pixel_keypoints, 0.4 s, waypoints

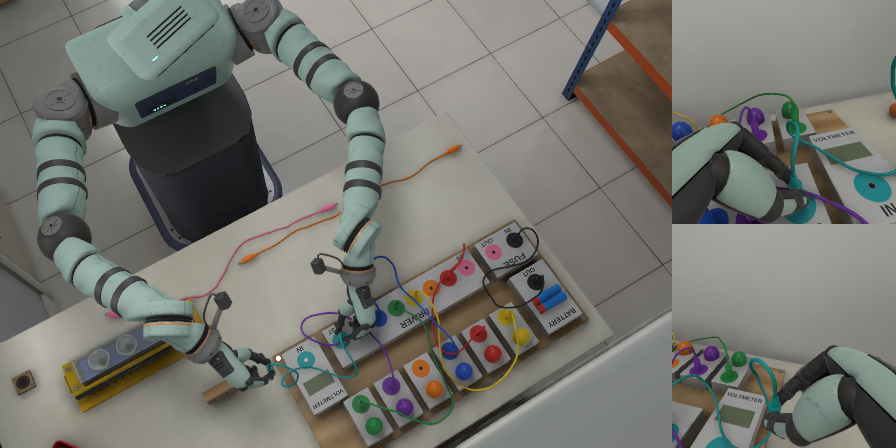R -119 249 1191, 60 10 79, 35 86 -37, 1, tips 12 30 104, 13 51 105, 6 37 55. L 14 209 1290, -45 68 58, -65 -70 31, 2, tips 13 -28 105, 13 -47 105, 5 -37 54. Base. Camera 2180, -1 -39 -92

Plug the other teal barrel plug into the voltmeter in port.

R382719500430705499433718501t501505499i500495499m500500499 L538608508505661506510670508t502477491i504523489m500499499 B500500500
